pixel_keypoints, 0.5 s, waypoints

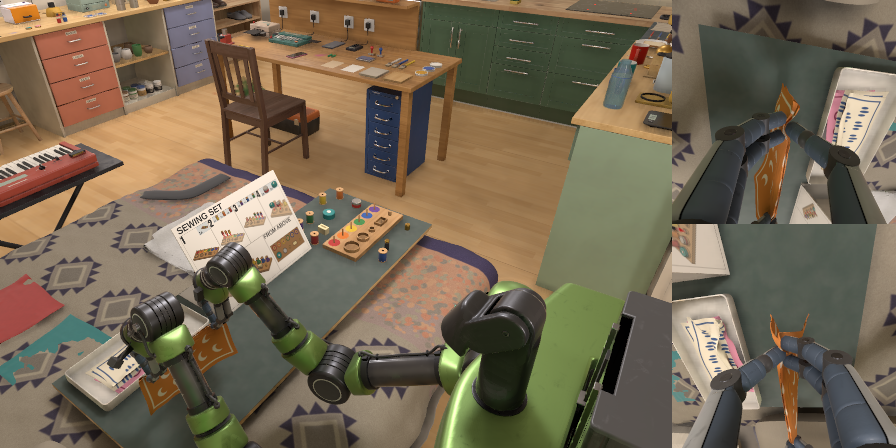R -298 237 1229, -6 80 60, 80 39 -44, 0, tips 0 -7 145, 12 5 146, -12 5 146. L -408 326 1101, -6 80 60, -84 -36 40, 0, tips 0 10 146, 12 -6 147, -12 -5 147. Base. Camera 1042, -1 -83 -56

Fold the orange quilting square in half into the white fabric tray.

R363577510361622514367628515t500523487i500482491m500481490 L294650511296695515302702516t500475486i500520490m500520489 B500500500
